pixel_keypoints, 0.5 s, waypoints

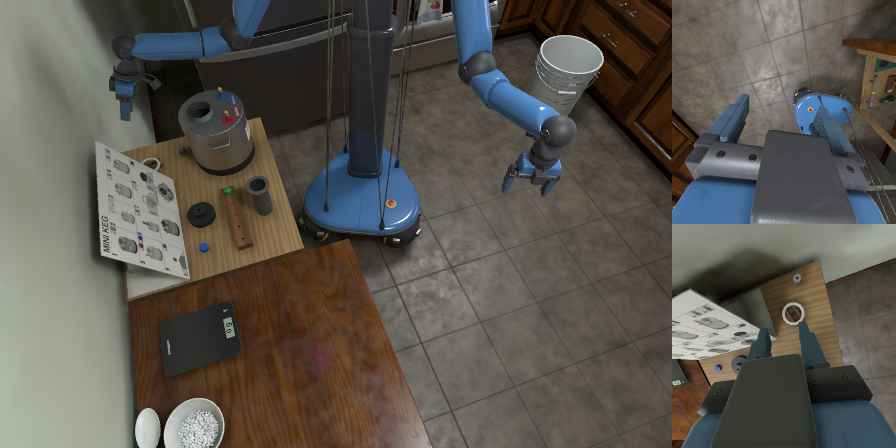R -681 -363 1415, -31 67 67, -18 -74 65, 41. L 518 -96 1194, 3 53 85, -99 -9 9, 94. Base. Camera 1250, -3 -53 -85

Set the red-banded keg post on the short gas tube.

R291283500 L702404500 B409430541
